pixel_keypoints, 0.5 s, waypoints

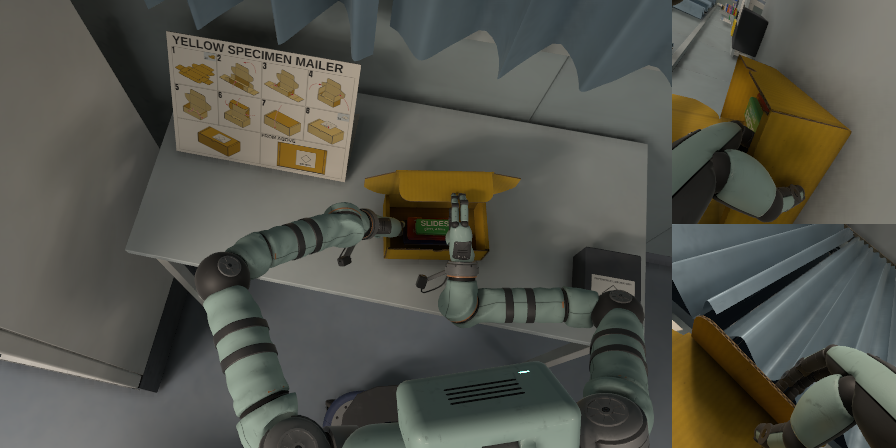R 240 -37 1173, 1 -81 58, 1 -58 -81, 33, tips 13 17 104, 17 63 106, 4 63 105. L 114 10 1320, 1 -2 100, -100 1 1, 6, tips 13 -31 103, 16 -49 105, 4 -50 105. Base. Camera 2070, 0 -35 -94

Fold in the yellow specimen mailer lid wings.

R663537462648478470654453476t500499500i501499500m500499500 L553507491541505491557505491t500509500i500492500m500492500 B500500500
